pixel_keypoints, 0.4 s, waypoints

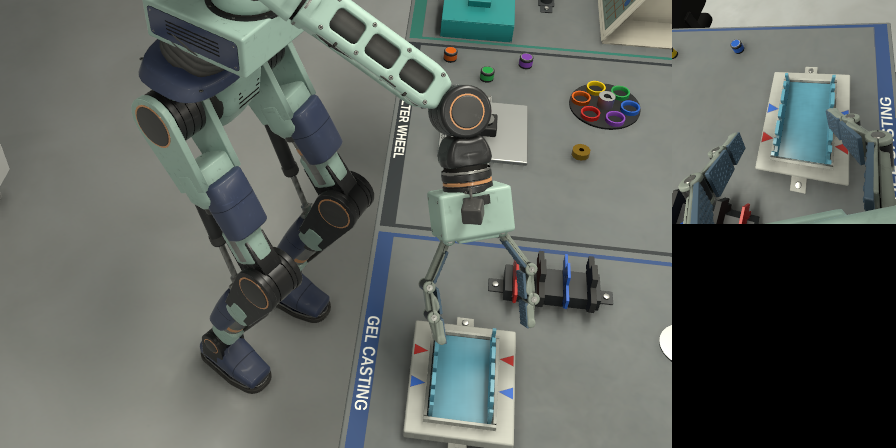R 192 132 1196, 14 98 17, -98 16 -15, 108. Base. Camera 1850, 0 -68 -73

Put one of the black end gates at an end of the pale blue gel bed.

R636486519700572540633641513 B500500500
